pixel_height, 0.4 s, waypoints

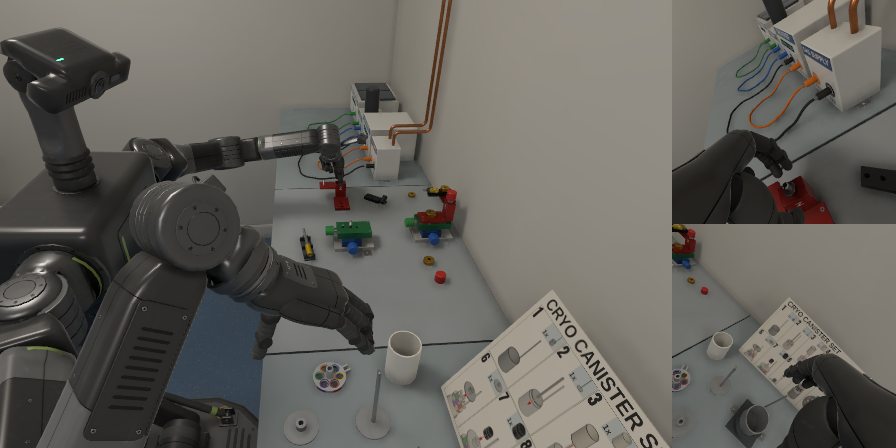R -24 388 320, 0 100 0, 96 0 27, 96, tips 15 -12 123, 21 106 124, 4 106 125, -13 107 122, -28 104 102. L 26 672 1238, 18 98 1, 9 0 -100, 42, tips 15 -18 124, 24 -76 126, 6 -75 126, -10 -40 66, -21 -39 60. Base. Camera 746, 1 57 82, 100 -2 0

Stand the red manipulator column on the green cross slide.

R308339358 L339184051t500500501r500500500l500500500 B500500500
